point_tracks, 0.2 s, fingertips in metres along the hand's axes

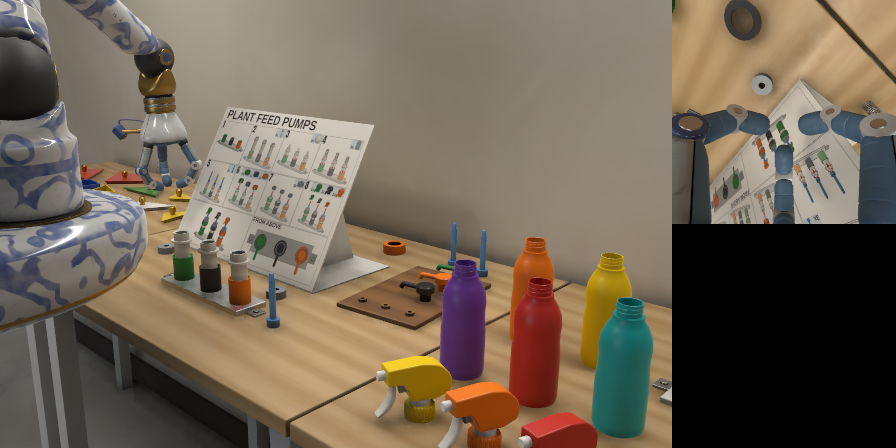R -328 -71 1440, 6 97 24, 63 -23 74, 29, tips 0 -23 133, 20 11 133, -19 11 133. Base. Camera 435, -1 -96 -27
0: (161.5, 126.2, 1.411)
1: (158.7, 189.4, 1.421)
2: (178.7, 184.6, 1.458)
3 thumb: (0.000, -0.023, 0.133)
4 index: (0.020, 0.011, 0.133)
5 middle: (-0.019, 0.011, 0.133)
base: (0.000, 0.000, 0.000)

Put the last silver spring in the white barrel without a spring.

0: (153.1, 127.1, 1.460)
1: (151.6, 188.2, 1.470)
2: (170.1, 183.3, 1.509)
5 middle: (-0.020, 0.011, 0.133)
